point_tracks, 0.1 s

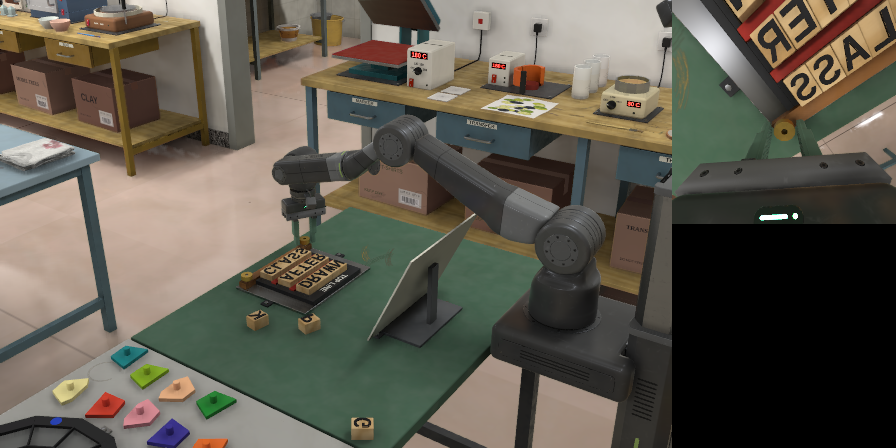R -86 40 2181, 2 90 43, -93 17 -32, 35. Base. Camera 1024, -2 -90 -43
0: (302.1, 197.7, 2.130)
1: (313.1, 235.9, 2.190)
2: (294.3, 239.5, 2.172)
base: (0.000, 0.000, 0.000)

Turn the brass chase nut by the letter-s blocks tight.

0: (301.9, 197.7, 2.130)
1: (309.8, 236.4, 2.187)
2: (297.6, 239.0, 2.175)
